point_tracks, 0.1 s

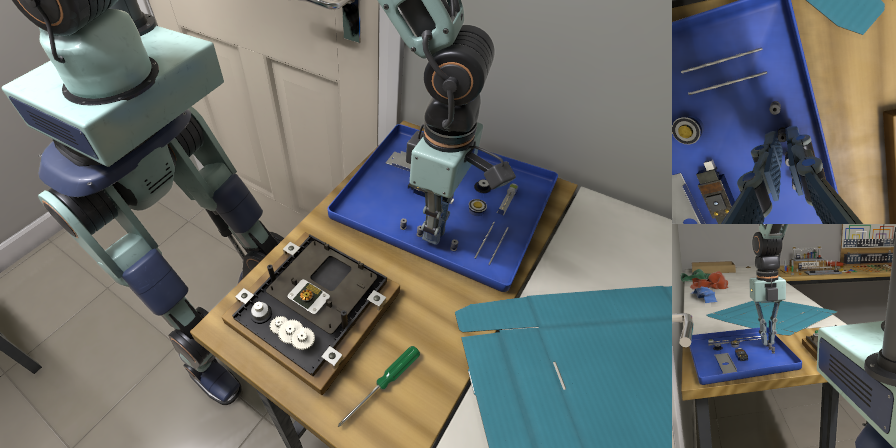R 156 7 711, 7 65 75, -54 66 -52, 8. Base. Camera 585, -6 -65 -75
0: (442.1, 171.4, 0.620)
1: (437.4, 221.5, 0.718)
2: (429.8, 233.5, 0.704)
base: (0.000, 0.000, 0.000)

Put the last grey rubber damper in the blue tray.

0: (442.2, 171.9, 0.621)
1: (439.0, 219.2, 0.723)
2: (427.9, 236.8, 0.701)
